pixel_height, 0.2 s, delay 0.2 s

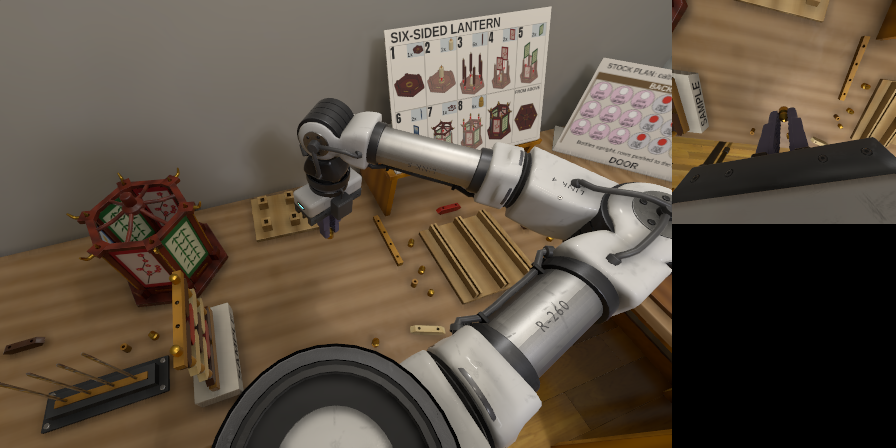R -13 482 366, 0 100 0, 77 0 64, 12. Base. Head 0 52. Camera 685, 0 79 62, 100 0 0

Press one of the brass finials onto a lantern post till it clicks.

R270208237500491500488 B500500500 E500499
